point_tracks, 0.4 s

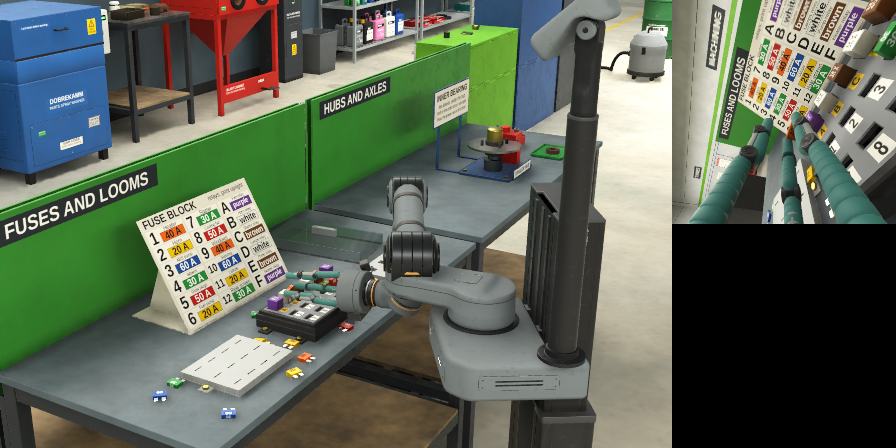R -104 148 2295, -90 -6 43, 42 12 90, 34. Base. Camera 1875, 0 -94 -35
0: (336.6, 288.5, 2.244)
1: (286.8, 283.3, 2.271)
2: (297.1, 284.8, 2.319)
base: (0.000, 0.000, 0.000)

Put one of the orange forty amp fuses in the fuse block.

0: (338.3, 300.3, 2.243)
1: (293.5, 291.4, 2.293)
2: (297.8, 292.8, 2.312)
